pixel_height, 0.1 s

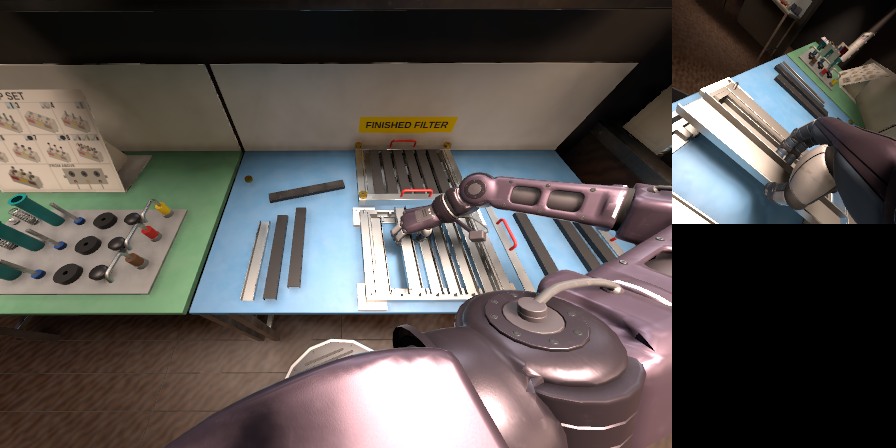R 183 502 286, -1 100 0, -100 -1 0, 27, tips 13 20 105, 20 60 105, 5 60 105, -9 35 47, -18 35 43. Base. Head -20 56. Camera 574, 0 83 56, 100 0 0

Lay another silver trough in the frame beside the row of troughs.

R414244053500500500485t501515496i499492498m500492497r500500500l500500500 B500500500 E501500
